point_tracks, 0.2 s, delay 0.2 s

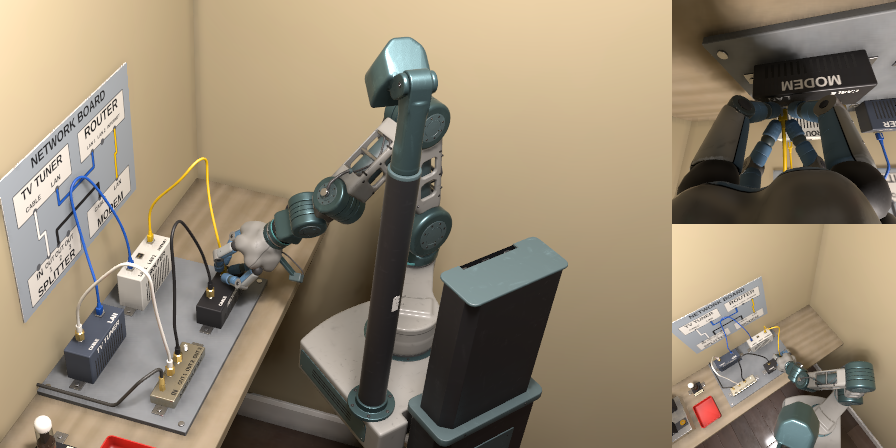R -229 91 1872, -67 41 62, -73 -19 -66, 14, tips 0 -19 157, 20 0 157, 0 14 156, -16 0 157. Base. Camera 1312, 7 -79 -61
0: (261.1, 243.5, 1.798)
1: (232.4, 267.7, 1.883)
2: (219.2, 265.2, 1.861)
3: (0.000, -0.019, 0.157)
4: (0.020, 0.000, 0.157)
5: (0.000, 0.014, 0.156)
6: (-0.016, 0.000, 0.157)
base: (0.000, 0.000, 0.000)

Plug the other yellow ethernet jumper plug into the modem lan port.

0: (259.8, 246.5, 1.804)
1: (228.5, 270.2, 1.885)
2: (220.7, 268.8, 1.871)
3: (0.000, -0.022, 0.157)
4: (0.020, 0.000, 0.158)
5: (0.000, 0.003, 0.150)
6: (-0.003, 0.000, 0.149)
